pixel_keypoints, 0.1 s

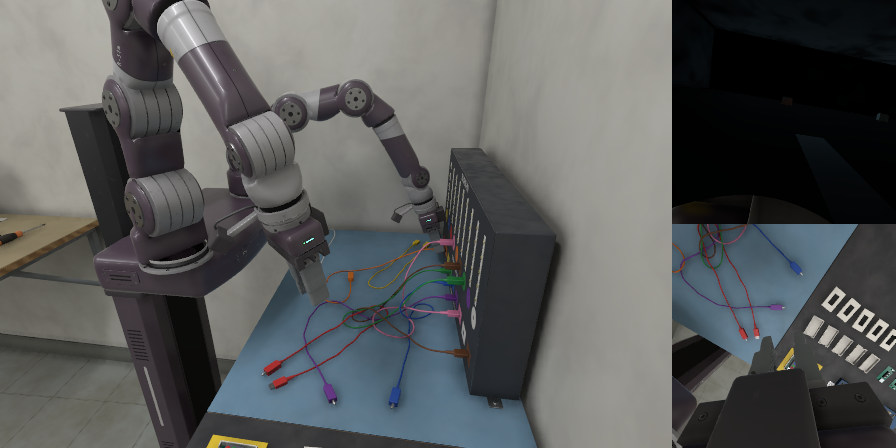R -35 95 540, 24 83 50, 55 32 -78, 26. L 304 65 1091, 38 87 31, -18 40 -90, 26. Base. Camera 562, -3 -92 -40

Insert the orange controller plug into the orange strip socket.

R451493500 L587474497600533497598523498 B500500500
